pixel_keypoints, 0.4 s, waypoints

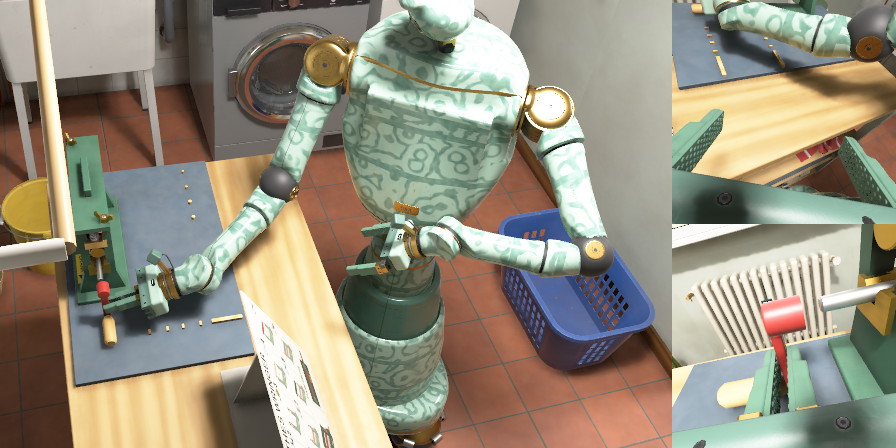R -492 175 1817, -95 31 -6, -27 -71 65, 8. L 54 59 1837, -86 14 50, 28 -68 68, 110. Base. Camera 1532, 9 -69 -71

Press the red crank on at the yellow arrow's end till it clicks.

R323583503271613504271603501 L572527500531508500515570500 B500500500
